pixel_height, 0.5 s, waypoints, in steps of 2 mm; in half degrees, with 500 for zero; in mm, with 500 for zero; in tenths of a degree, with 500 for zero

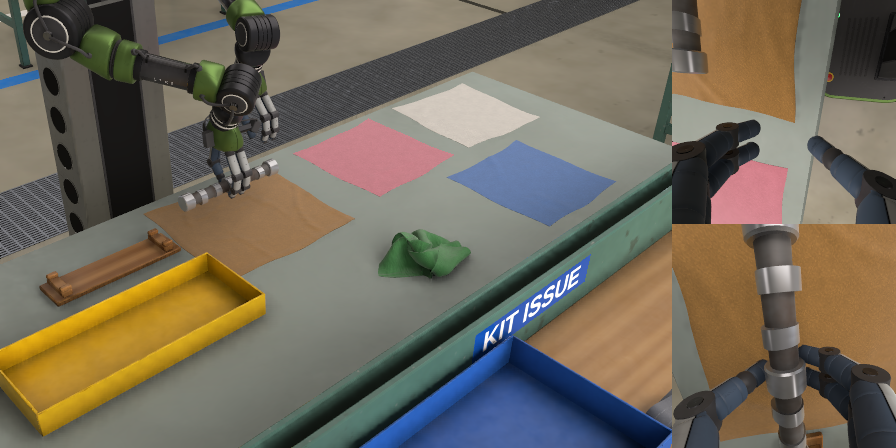R -202 865 1468, 7 99 -8, 68 -10 -73, 23, tips 0 -19 144, 12 20 146, -12 20 146. L -156 843 1668, 19 96 -20, -65 28 70, 44, tips 0 31 146, 12 -30 147, -12 -30 147. Base. Camera 1724, 1 54 84, 100 -2 0

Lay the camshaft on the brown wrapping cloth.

R236193417508500508485t500530485i500474490m500474490 L258132441500500500501t500500500i500500500m500500500 B500500500
